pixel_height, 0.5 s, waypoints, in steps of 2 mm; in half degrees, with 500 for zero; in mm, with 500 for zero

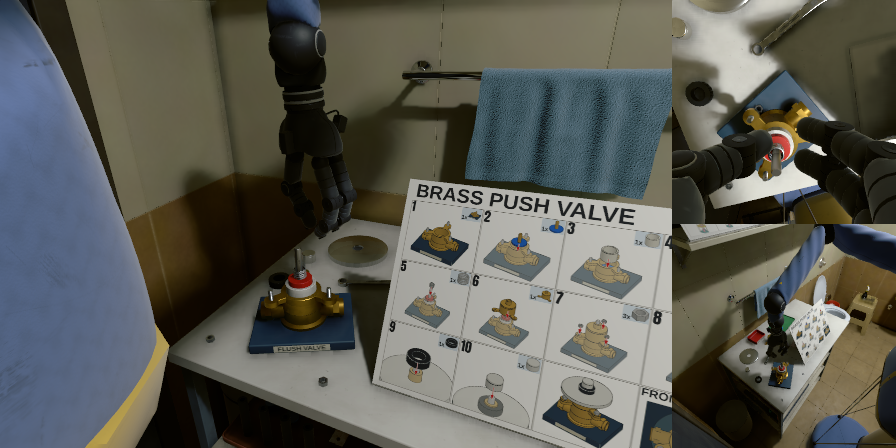R -41 288 647, 5 100 -1, 72 -5 -70, 19, tips 0 -21 177, 15 20 178, -15 20 178. Camera 1276, -2 42 91, 100 4 0

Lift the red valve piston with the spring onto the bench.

R292229494499500500501t500500500i500500500m500500500
